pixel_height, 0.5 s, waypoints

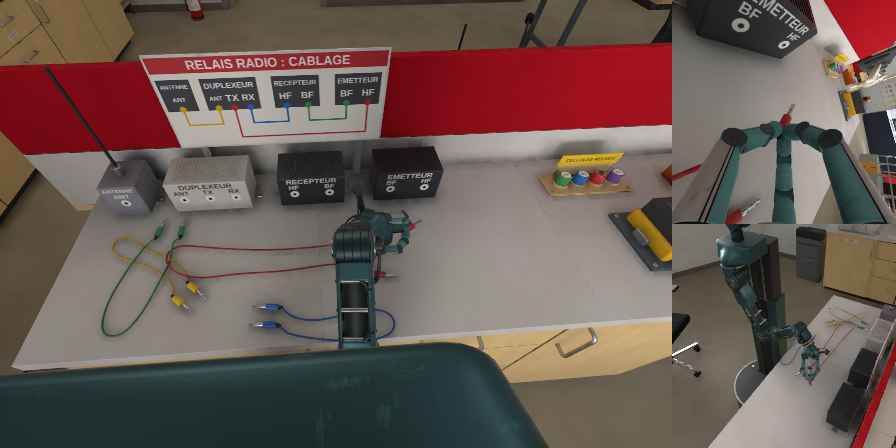R 152 585 439, 73 51 45, 66 -41 -62, 3, tips 0 -12 153, 6 3 150, -10 6 153. Base. Head 86 52. Camera 653, 0 79 61, 100 0 0

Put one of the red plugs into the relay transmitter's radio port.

R428217064502434496497t500504498i500500500m505497497 B500500500 E499500
